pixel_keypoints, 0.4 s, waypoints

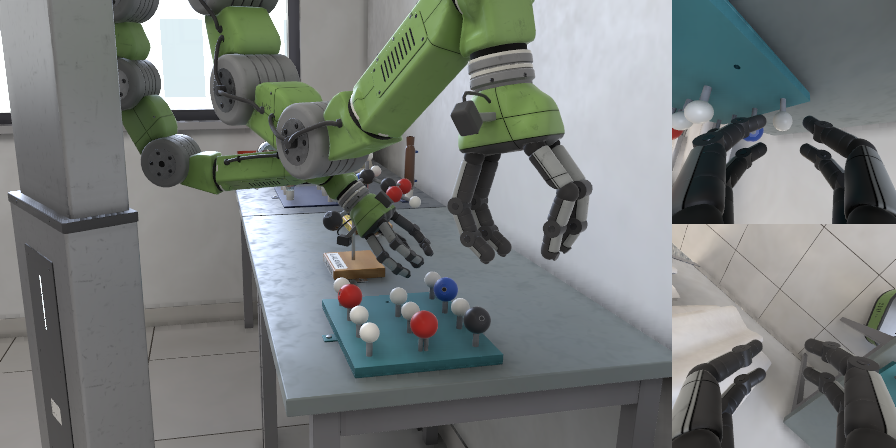R 180 19 627, 15 99 6, -77 8 64, 46, tips 18 -31 147, 18 31 146, -18 30 146, -18 -30 146. L 147 67 1211, 69 71 -14, 42 -23 88, 40, tips 18 28 147, 18 -28 147, -18 -28 147, -18 28 147. Base. Camera 444, 0 -97 -26

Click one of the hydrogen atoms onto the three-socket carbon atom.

Rt500500500i500501500m500501500r500499500 L536492499586553499577567499t500500500i500500500m500500500r500500500 B500500500
